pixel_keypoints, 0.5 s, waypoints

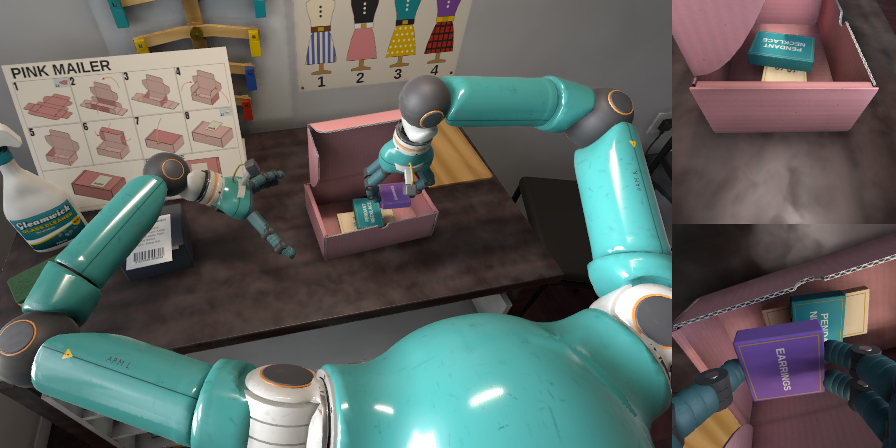R 111 -61 783, -6 47 88, -100 0 -7, 50, tips 0 -34 145, 12 33 146, -12 34 147. L -93 -19 803, 78 26 56, 22 73 -65, 126, tips 0 101 127, 12 -101 129, -12 -101 130. Base. Camera 662, 1 -66 -75

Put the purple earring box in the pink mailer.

R542414575546467564520467565t500510498i500494499m500490498 L396456500t500500500i500500500m500500500 B500500500
